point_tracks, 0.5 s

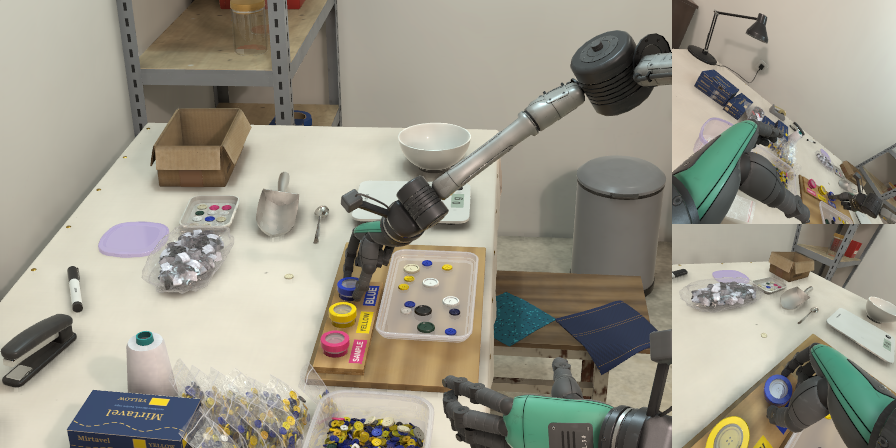R 28 95 1711, -31 89 34, -25 -42 87, 30, tips 15 15 125, 15 76 126, 7 45 63, -10 42 56, -22 42 51. L 174 157 1075, -22 -26 94, 97 -17 18, 96, tips 15 12 123, 21 -106 124, 4 -106 125, -13 -107 122, -28 -104 102. Camera 912, -4 -89 -46
0: (376.0, 215.8, 1.670)
1: (356.4, 289.2, 1.689)
2: (348.2, 274.7, 1.733)
3: (0.015, 0.015, 0.125)
4: (0.015, 0.076, 0.126)
5: (0.007, 0.045, 0.063)
6: (-0.010, 0.042, 0.056)
7: (-0.022, 0.042, 0.051)
10: (555.8, 430.0, 0.963)
11: (559.4, 365.7, 1.086)
12: (452.3, 388.7, 1.065)
13: (0.015, 0.012, 0.123)
14: (0.021, -0.106, 0.124)
15: (0.004, -0.106, 0.125)
16: (-0.013, -0.107, 0.122)
17: (-0.028, -0.104, 0.102)

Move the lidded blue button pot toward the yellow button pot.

0: (382.3, 182.1, 1.646)
1: (365.0, 260.7, 1.654)
2: (351.7, 239.9, 1.719)
3: (0.015, -0.001, 0.125)
4: (0.015, 0.094, 0.126)
5: (0.007, 0.044, 0.073)
6: (-0.010, 0.040, 0.063)
7: (-0.021, 0.040, 0.057)
10: (556.0, 430.0, 0.963)
11: (559.5, 365.8, 1.086)
12: (452.4, 388.7, 1.065)
